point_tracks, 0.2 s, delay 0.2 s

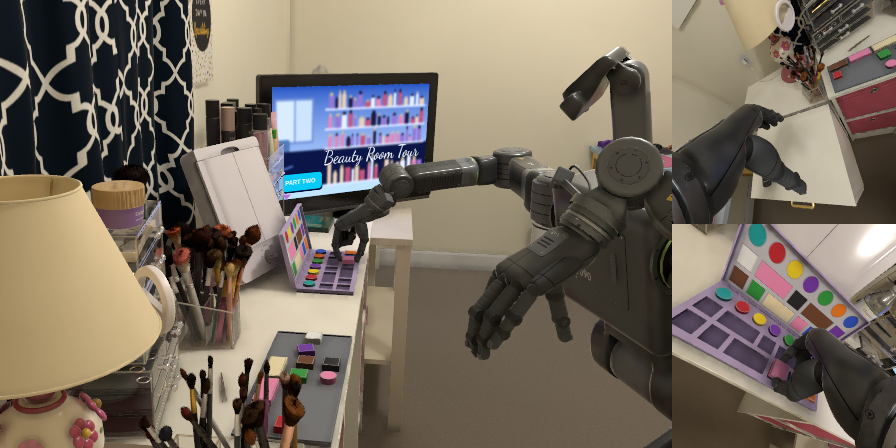R 31 81 1673, -4 96 26, -99 -7 8, 14, tips 15 27 124, 16 68 125, 6 44 65, -10 41 58, -21 41 52. L 217 133 793, -2 96 28, 97 -4 24, 96, tips 15 12 123, 21 -106 124, 4 -106 125, -13 -107 122, -28 -104 102. Camera 568, 3 -96 -28
0: (350.0, 208.9, 1.641)
1: (354.4, 256.2, 1.671)
2: (340.8, 255.3, 1.674)
3: (0.015, 0.027, 0.124)
4: (0.016, 0.068, 0.125)
5: (0.006, 0.044, 0.065)
6: (-0.010, 0.041, 0.058)
7: (-0.021, 0.041, 0.052)
10: (529.9, 238.5, 0.760)
11: (563.2, 331.6, 0.807)
12: (474.0, 339.8, 0.779)
13: (0.015, 0.012, 0.123)
14: (0.021, -0.106, 0.124)
15: (0.004, -0.106, 0.125)
16: (-0.013, -0.107, 0.122)
17: (-0.028, -0.104, 0.102)

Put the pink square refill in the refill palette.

0: (352.9, 210.7, 1.648)
1: (351.9, 258.2, 1.673)
2: (343.9, 257.3, 1.675)
3: (0.015, 0.028, 0.124)
4: (0.016, 0.066, 0.125)
10: (530.6, 238.1, 0.760)
11: (563.7, 331.3, 0.807)
12: (474.6, 339.5, 0.780)
